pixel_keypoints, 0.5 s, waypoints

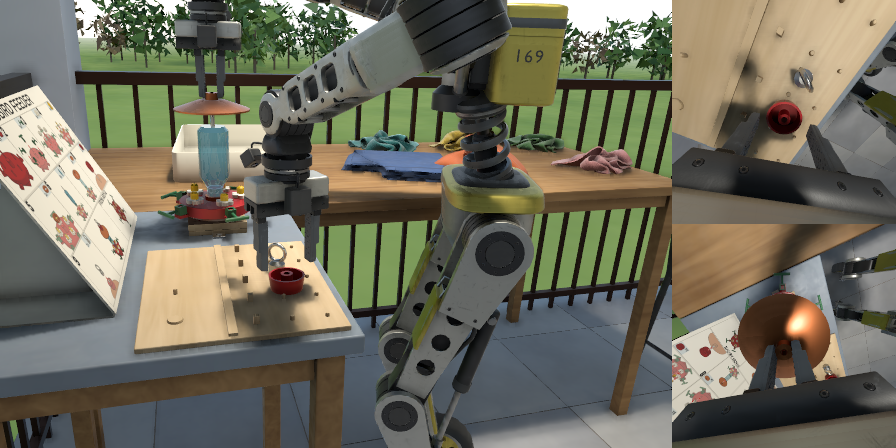R -231 -247 1005, -3 94 33, 99 -1 12, 22. L -72 48 795, -3 95 32, 86 -14 49, 66. Base. Camera 1163, 3 -95 -32

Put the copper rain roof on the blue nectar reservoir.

R373206504370309505381308503 L450429500 B500500500
